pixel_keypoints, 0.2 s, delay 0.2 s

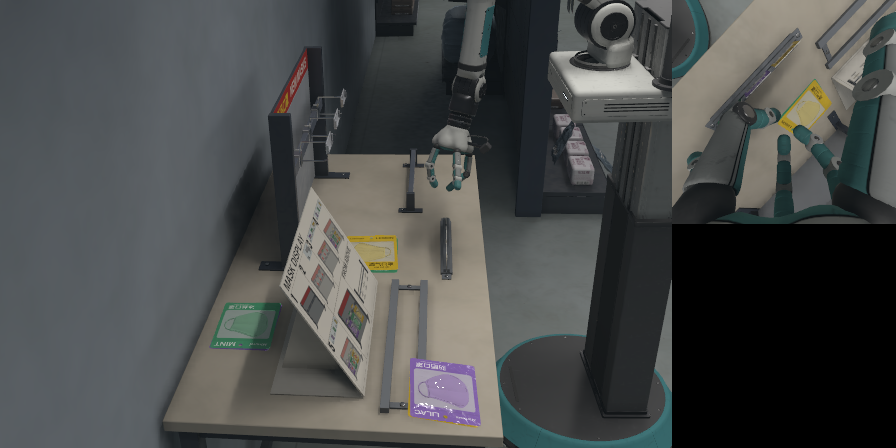R 271 -103 1986, -25 95 17, -96 -27 10, 25, tips 0 -20 147, 113 -37 129, 12 16 146, -12 17 146, -111 -36 131. Base. Camera 1057, -5 -88 -48

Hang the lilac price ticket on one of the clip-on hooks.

R621409502620479507601473507t500500500i500500500m500499500r500500500l499500498 B500500500
